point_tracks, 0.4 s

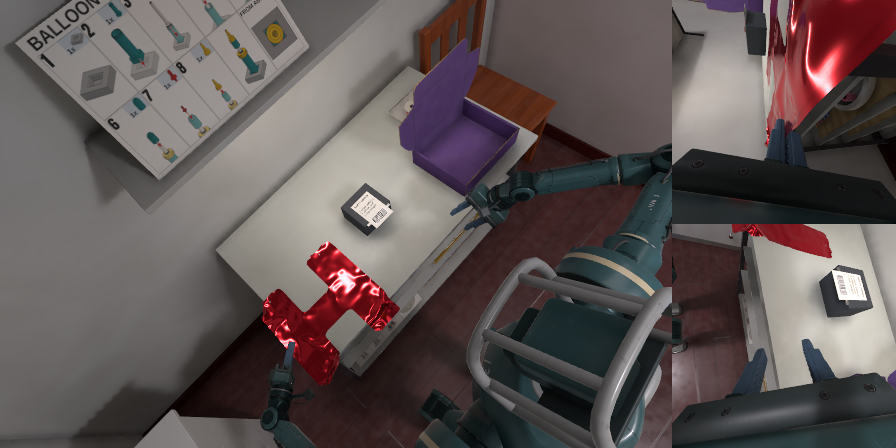R 364 -15 1211, -49 38 79, -70 -70 -9, 50. L -133 367 1257, 15 -79 59, 0 60 80, 2. Base. Camera 1247, -20 -42 -88
0: (493.5, 200.3, 1.117)
1: (469.1, 226.3, 1.215)
2: (452.8, 209.4, 1.208)
10: (281.4, 386.4, 1.186)
11: (290.9, 346.8, 1.265)
12: (290.3, 344.2, 1.248)
base: (0.000, 0.000, 0.000)

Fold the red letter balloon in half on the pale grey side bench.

10: (281.0, 385.3, 1.175)
11: (290.6, 345.9, 1.256)
12: (290.2, 343.2, 1.241)
